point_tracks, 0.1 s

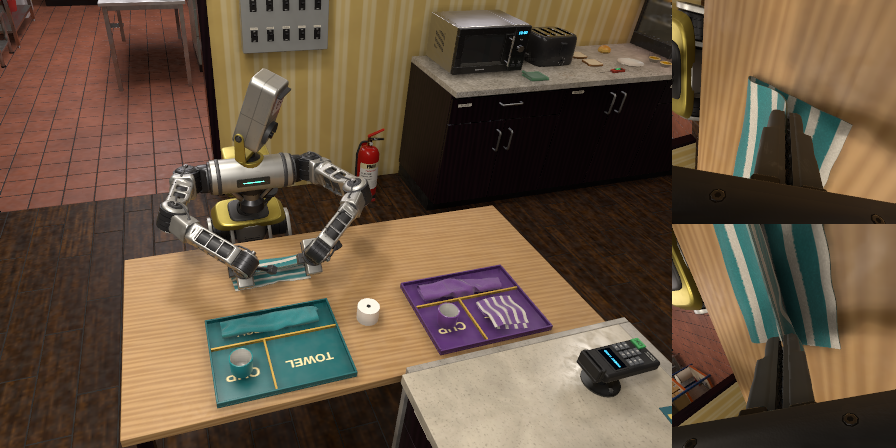R -303 161 1678, -23 23 95, 20 96 -18, 2. L -100 126 1754, -23 22 95, 19 97 -18, 2. Base. Camera 1178, 4 -81 -58
0: (242.8, 267.8, 1.564)
1: (239.8, 270.0, 1.680)
2: (241.0, 276.7, 1.676)
10: (311.7, 254.9, 1.640)
11: (305.6, 264.0, 1.752)
12: (304.5, 257.6, 1.756)
base: (0.000, 0.000, 0.000)

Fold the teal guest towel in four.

0: (243.7, 273.6, 1.565)
1: (240.5, 273.8, 1.681)
2: (241.6, 280.8, 1.678)
10: (312.5, 259.2, 1.640)
11: (306.2, 266.8, 1.753)
12: (305.0, 260.1, 1.757)
